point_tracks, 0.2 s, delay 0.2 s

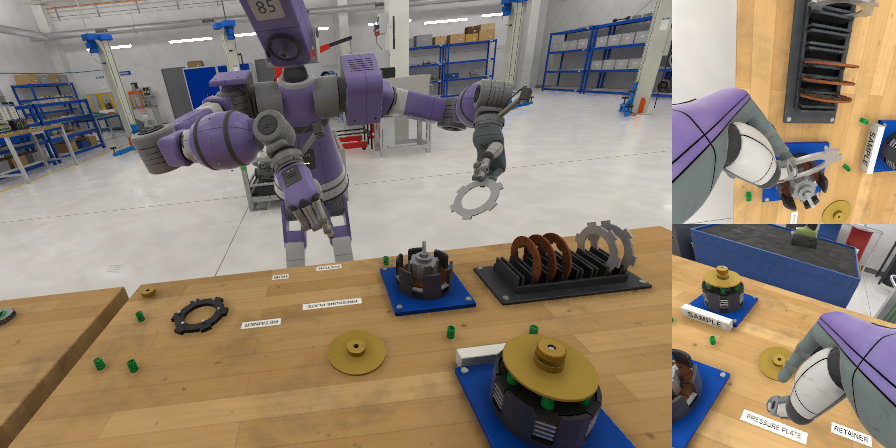R -15 8 642, 45 80 39, 6 41 -91, 9, tips 15 29 124, 15 64 126, 6 44 74, -10 40 66. L 321 -97 723, -56 66 -50, -47 -75 -47, 0, tips 15 -41 124, 17 -54 126, 6 -45 63, -10 -43 55. Base. Camera 440, -9 -91 -41
0: (296.7, 173.9, 0.595)
1: (327.0, 223.9, 0.655)
2: (327.7, 230.2, 0.629)
3: (0.015, 0.029, 0.124)
4: (0.015, 0.064, 0.126)
5: (0.006, 0.044, 0.074)
6: (-0.010, 0.040, 0.066)
10: (498.3, 148.6, 0.782)
11: (480.1, 174.9, 0.718)
12: (482.4, 182.3, 0.727)
13: (0.015, -0.041, 0.124)
14: (0.017, -0.054, 0.126)
15: (0.006, -0.045, 0.063)
16: (-0.010, -0.043, 0.055)
base: (0.000, 0.000, 0.000)

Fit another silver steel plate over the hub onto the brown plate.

0: (296.7, 174.0, 0.595)
1: (327.0, 224.0, 0.655)
2: (327.6, 230.2, 0.629)
5: (0.006, 0.044, 0.075)
6: (-0.010, 0.040, 0.067)
10: (473.3, 177.2, 0.786)
11: (454.2, 191.1, 0.702)
12: (455.0, 200.0, 0.710)
13: (0.017, -0.051, 0.121)
14: (0.018, -0.045, 0.122)
